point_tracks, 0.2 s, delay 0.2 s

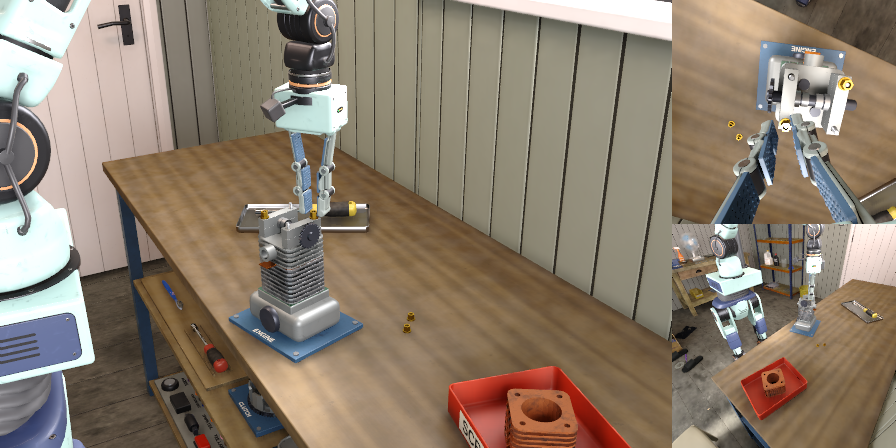R -34 -37 1181, 2 91 41, -91 -16 39, 18. Base. Camera 680, -3 -91 -41
0: (310.7, 126.2, 1.131)
1: (324.3, 201.3, 1.173)
2: (302.5, 197.8, 1.188)
base: (0.000, 0.000, 0.000)

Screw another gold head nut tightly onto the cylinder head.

0: (328.3, 114.5, 1.120)
1: (342.4, 188.8, 1.170)
2: (317.8, 189.4, 1.169)
